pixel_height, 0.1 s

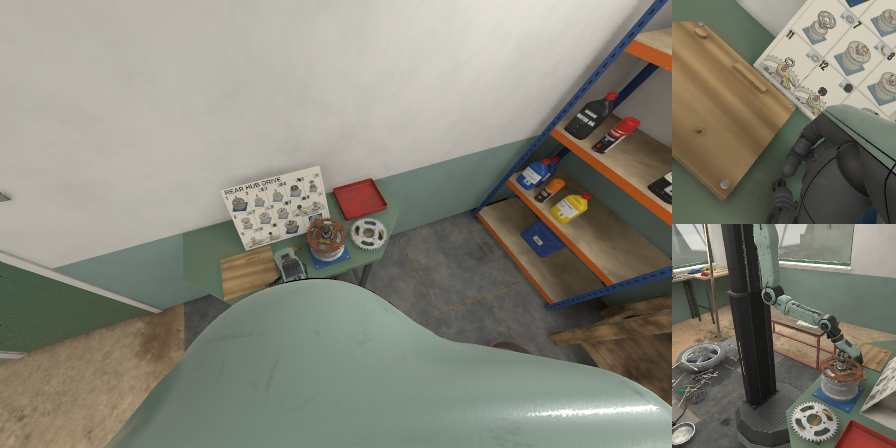R -219 987 389, 0 100 0, -46 0 89, 5, tips 22 39 128, 25 73 130, 8 53 81, -13 49 72. Base. Head -14 58. Camera 993, 0 84 53, 100 0 0

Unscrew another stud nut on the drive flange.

R286268006500500500499t500500500i500500500m500499506r500499506
